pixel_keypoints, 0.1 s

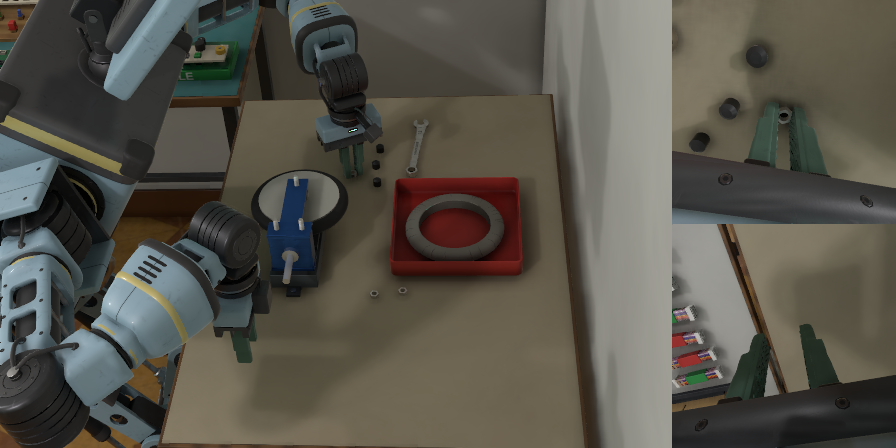R -126 169 1572, 8 75 66, 10 -67 74, 30. L 31 -102 2088, 9 75 66, -94 28 -20, 12. Base. Camera 1322, -9 -75 -66

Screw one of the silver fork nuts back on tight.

L509314487509396488519390488 B500500500
